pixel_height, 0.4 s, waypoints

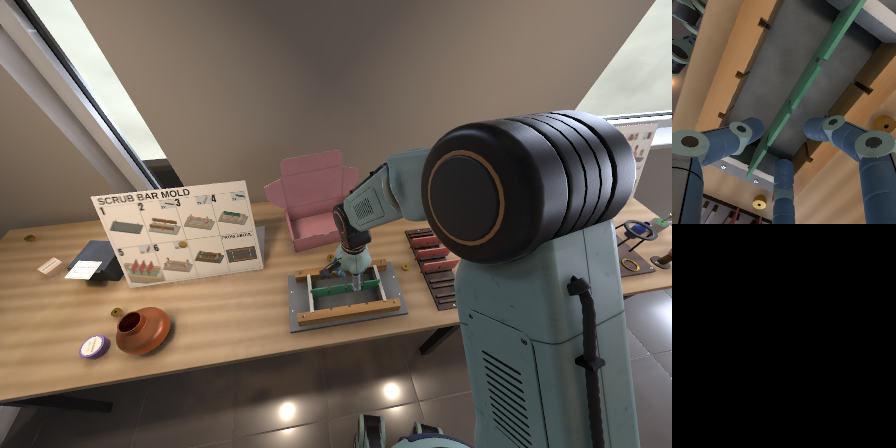R 47 643 342, 3 100 -4, -16 4 99, 39, tips 0 -28 147, 24 14 147, -24 13 147. Base. Head 8 50. Camera 746, 0 77 64, 100 0 0

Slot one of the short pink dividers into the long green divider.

R402263109502500502501t500500500i501500500m500500500 B500500500
